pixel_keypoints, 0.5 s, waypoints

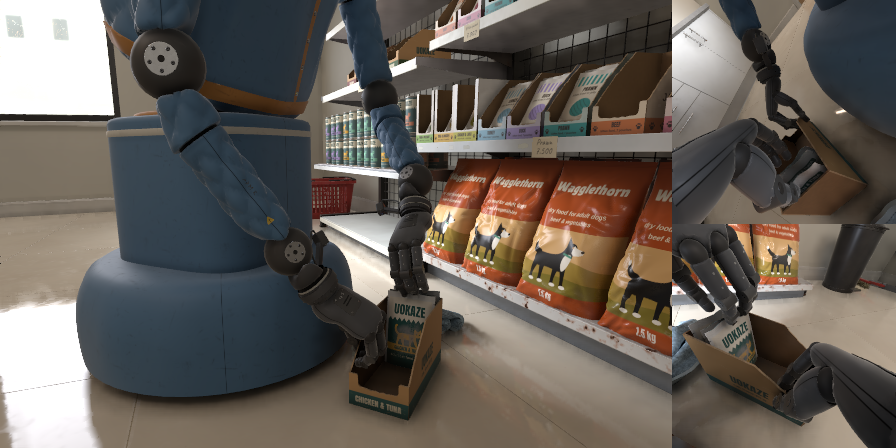R 45 207 700, 7 81 59, 90 20 -38, 0, tips 17 39 124, 24 52 125, 6 53 123, -13 53 121. L 144 114 782, 22 98 2, 47 -12 88, 34, tips 17 -22 124, 26 -72 125, 6 -72 125, -15 -72 121. Camera 407, -1 -98 -17

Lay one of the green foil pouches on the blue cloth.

R523605501520676501531682501t503518493i499490496m500498499r500498500 L562489505577580485569585490t500500500i500500500m500501500r500500500
